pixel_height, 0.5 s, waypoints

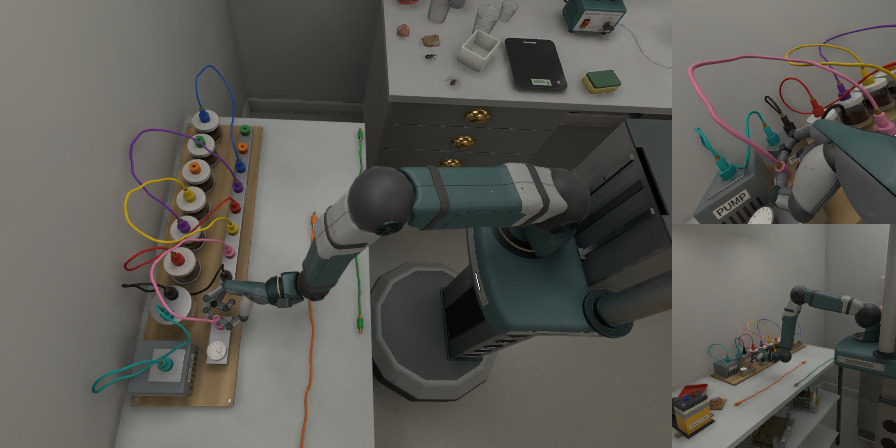R -216 908 198, -63 31 -71, -76 -7 64, 3, tips 16 32 107, 24 55 108, 6 45 62. Base. Camera 994, 5 90 44, 100 -6 0

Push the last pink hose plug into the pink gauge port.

R213322070500500496497t501502498i497490493m500500500 B500500500
